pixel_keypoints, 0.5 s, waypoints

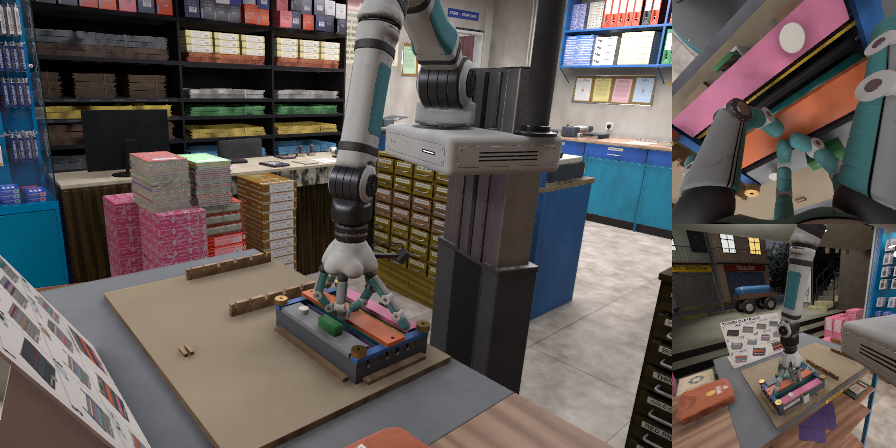R 22 170 930, -3 96 27, -79 14 -60, 13, tips 0 -14 131, 113 -36 129, 9 12 131, -8 12 131, -112 -36 129. Base. Camera 485, 2 -96 -27

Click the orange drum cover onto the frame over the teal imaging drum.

R514549504515635500508640509t500512491i494502505m492489492r508489492l506502505 B500500500
